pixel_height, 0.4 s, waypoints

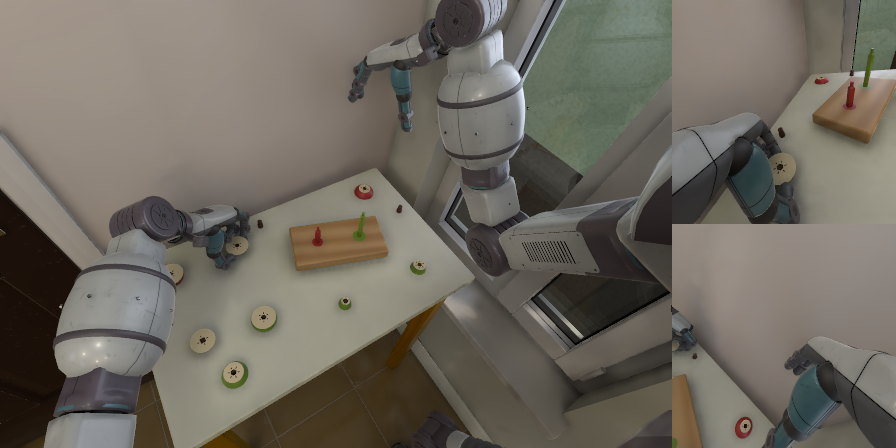R 123 445 653, 0 100 0, -72 0 69, 119, tips 21 -14 152, 30 130 154, 6 130 155. L -187 721 462, 28 96 -9, -29 0 -96, 27, tips 24 -25 134, 25 -91 135, 9 -54 85. Camera 723, 5 79 61, 100 -6 0

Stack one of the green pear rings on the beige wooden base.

R379107278 L237248004500500500485t500495497i500505499m500500495
